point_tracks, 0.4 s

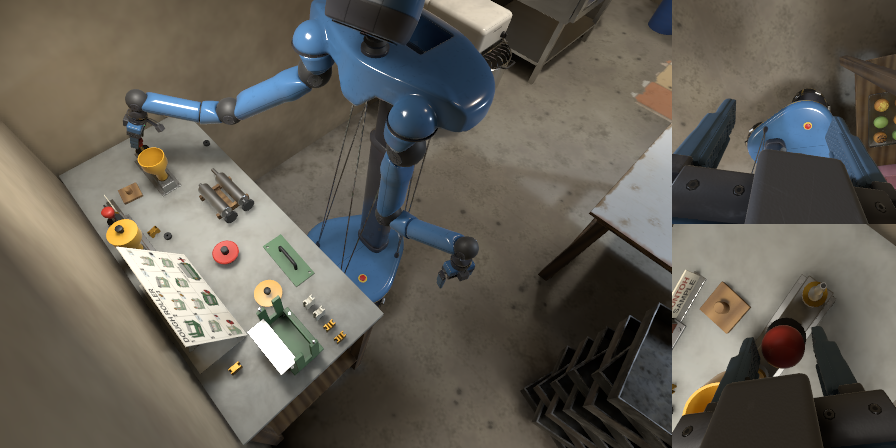R -794 -338 1561, -40 45 80, 5 -86 51, 55. L 427 201 1427, 5 56 83, -94 30 -14, 94. Base. Camera 1380, 1 -51 -86
0: (136.2, 118.6, 1.465)
1: (133.4, 145.6, 1.542)
2: (139.1, 131.5, 1.580)
10: (458.7, 262.5, 1.327)
11: (437.7, 283.1, 1.419)
12: (465.8, 273.2, 1.435)
base: (0.000, 0.000, 0.000)

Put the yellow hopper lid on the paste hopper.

0: (139.2, 115.3, 1.418)
1: (137.0, 144.1, 1.494)
2: (141.3, 129.6, 1.532)
10: (458.7, 262.5, 1.327)
11: (437.7, 283.1, 1.419)
12: (465.9, 273.3, 1.435)
